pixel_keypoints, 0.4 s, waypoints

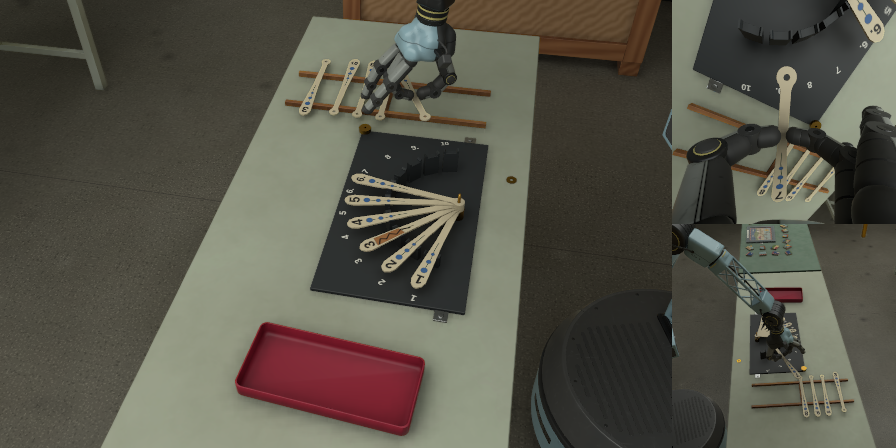R 162 -262 1515, -11 73 67, -97 8 -24, 5, tips 0 -16 158, 30 108 170, 0 12 161, -30 94 176. Camera 1008, -4 -70 -71

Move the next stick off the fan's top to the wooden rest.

R580219572573290570565287575t500504498i500501500m500492496r500501500
